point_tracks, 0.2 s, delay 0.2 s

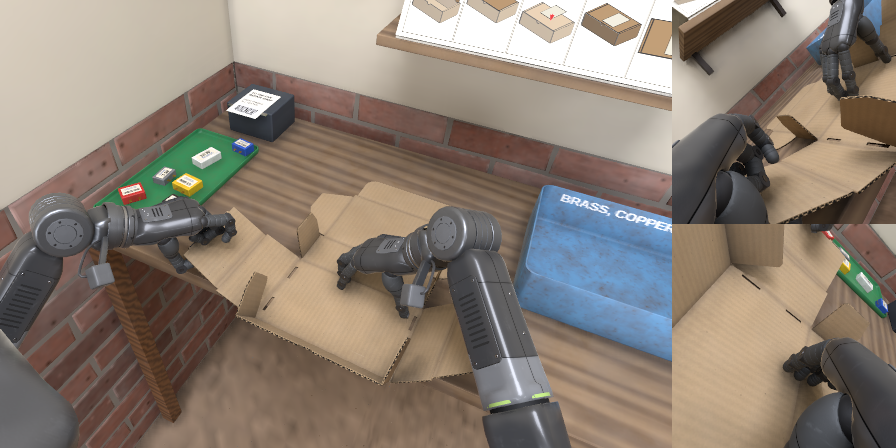R 59 116 764, -3 69 72, -85 -40 35, 96, tips 14 -10 124, 21 102 125, 4 101 124, -13 102 121, -28 101 104. L -196 46 759, 38 51 77, -80 60 -1, 29, tips 16 -16 107, 16 -77 107, 6 -44 74, -10 -40 66, -22 -39 60. Base. Camera 614, 4 -74 -68
0: (378.3, 246.4, 0.677)
1: (403.5, 311.4, 0.744)
2: (340.6, 279.1, 0.784)
3: (0.014, -0.010, 0.124)
4: (0.021, 0.102, 0.125)
5: (0.004, 0.101, 0.124)
6: (-0.013, 0.102, 0.121)
7: (-0.028, 0.101, 0.104)
10: (164.6, 212.3, 0.666)
11: (201.1, 261.1, 0.759)
12: (225.7, 242.7, 0.759)
13: (0.016, -0.016, 0.107)
14: (0.016, -0.077, 0.107)
15: (0.006, -0.044, 0.074)
16: (-0.010, -0.040, 0.066)
17: (-0.022, -0.039, 0.060)
base: (0.000, 0.000, 0.000)

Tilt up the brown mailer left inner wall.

0: (377.6, 252.0, 0.686)
1: (402.6, 316.2, 0.751)
2: (341.6, 285.3, 0.791)
3: (0.015, -0.007, 0.125)
4: (0.021, 0.101, 0.125)
5: (0.004, 0.101, 0.126)
7: (-0.028, 0.102, 0.104)
10: (188.4, 191.3, 0.616)
11: (224.5, 246.3, 0.708)
12: (250.7, 226.7, 0.708)
13: (0.015, -0.016, 0.107)
15: (0.006, -0.043, 0.074)
